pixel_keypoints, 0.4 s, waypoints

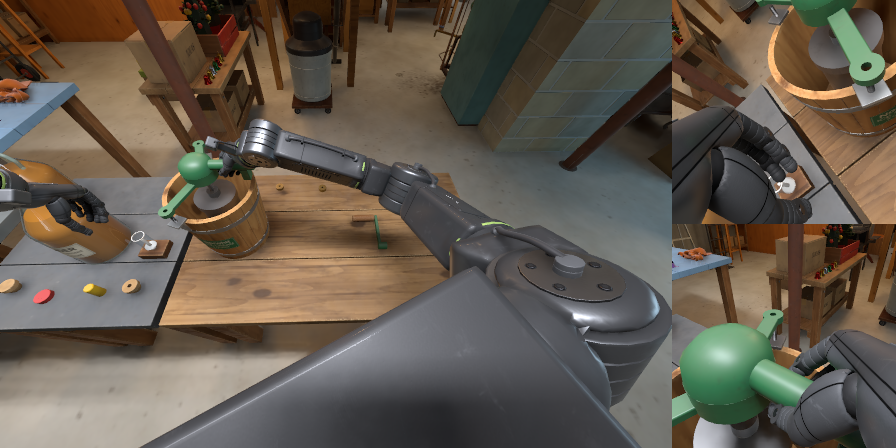R -284 -128 557, -63 58 52, -30 -80 53, 0, tips 13 38 101, 17 50 103, 3 36 101, -11 44 102, -23 44 91. L -491 0 454, 3 73 68, 1 68 -73, 23, tips 13 -21 105, 18 -56 106, 4 -57 106, -11 -57 103, -23 -59 92. Base. Camera 691, 0 -56 -83

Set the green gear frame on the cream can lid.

R406368504386427503386419503t500521489i500480491m501497499l501499500 L203420497250509499266488498t500501499m499500500r500499500l500500500 B500500500
